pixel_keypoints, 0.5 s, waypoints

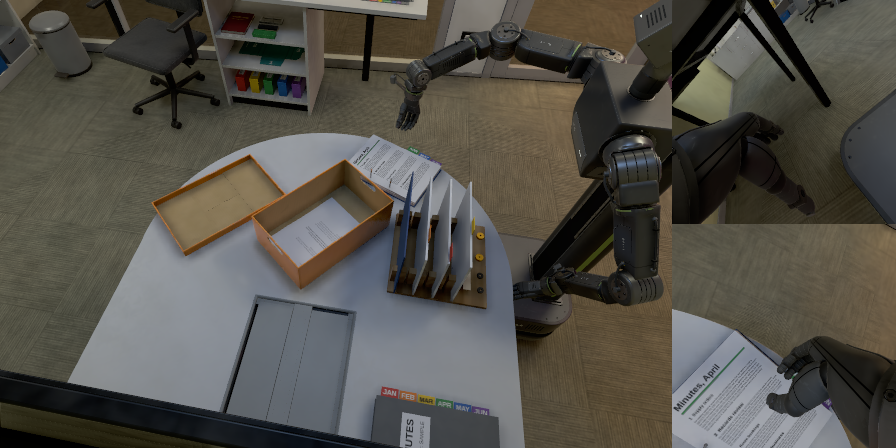R 233 -362 1526, -40 88 24, 39 -8 92, 28, tips 13 19 104, 18 59 105, 4 60 105, -10 60 102, -23 62 92. L 685 265 1549, -1 57 82, 98 16 -9, 81, tips 13 10 103, 18 -89 104, 3 -90 105, -11 -90 102, -24 -88 86. Base. Camera 1914, 1 -57 -82

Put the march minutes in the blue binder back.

R572305487561354496561353489t500506500i500493500m500493500r500491500l500492500 L694582500695608500668601500
